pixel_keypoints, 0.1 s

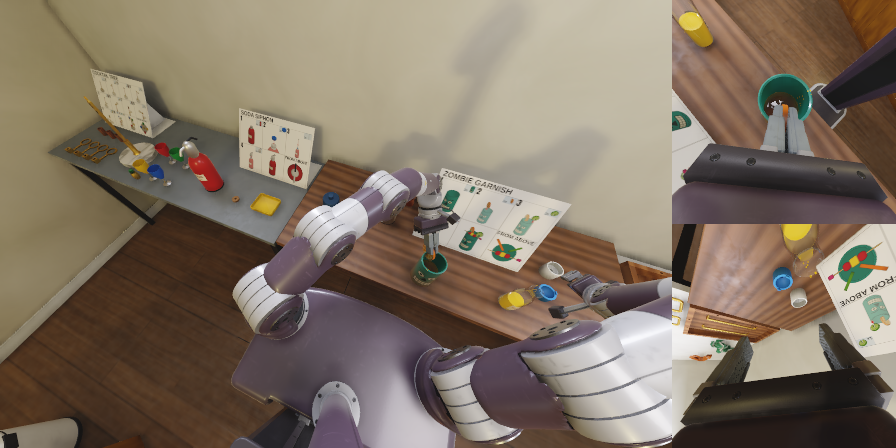R 668 183 597, 59 14 80, -47 -74 48, 93. L 325 86 757, 18 93 32, -96 24 -16, 7. Base. Camera 856, 0 -54 -84

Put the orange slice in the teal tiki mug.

R764609500770630500727574500 L593487500589539498600534501 B500500500
